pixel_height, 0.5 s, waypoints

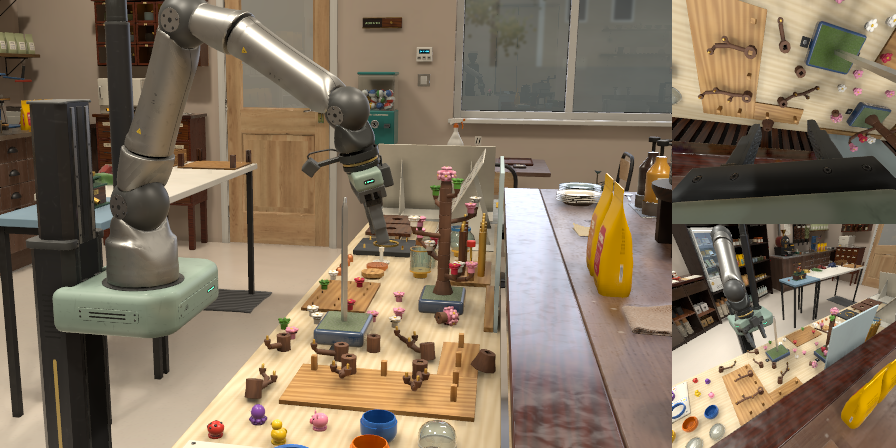R 77 278 1333, 26 96 10, -12 -7 99, 60. Camera 526, 0 19 98, 100 0 0

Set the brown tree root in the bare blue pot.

R468306123514475468500
